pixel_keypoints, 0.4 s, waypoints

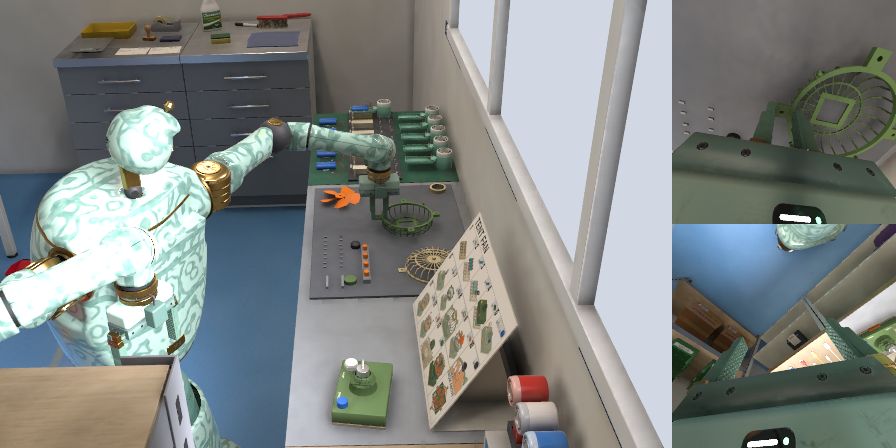R -325 224 1297, 3 86 50, 52 -45 73, 110. L 125 -27 2143, 3 86 51, 100 -6 3, 23. Base. Camera 1113, -3 -86 -50

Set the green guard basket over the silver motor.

R303606500 L540419477543475478536475478 B500500500
